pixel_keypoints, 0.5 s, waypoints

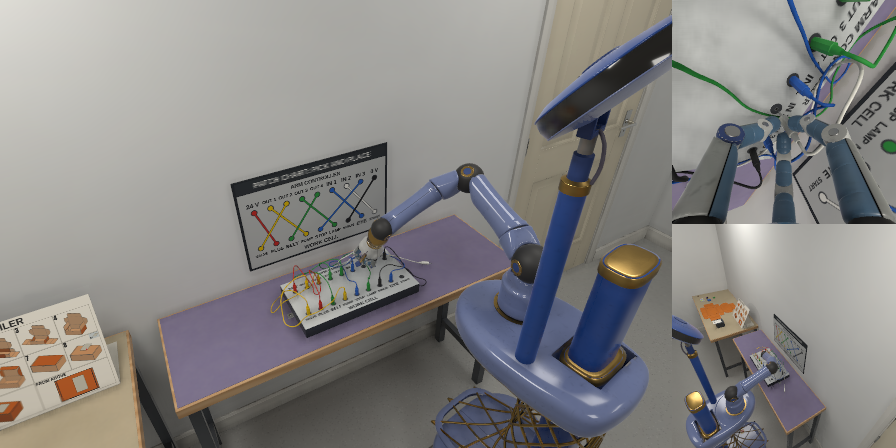R 111 134 1668, -17 46 87, -39 -84 37, 12, tips 0 -14 147, 12 7 147, -12 7 147. Base. Camera 1157, -6 -82 -57

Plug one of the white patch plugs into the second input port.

R535531501528555501527548499t500500500i497499499m503500499 B500500500
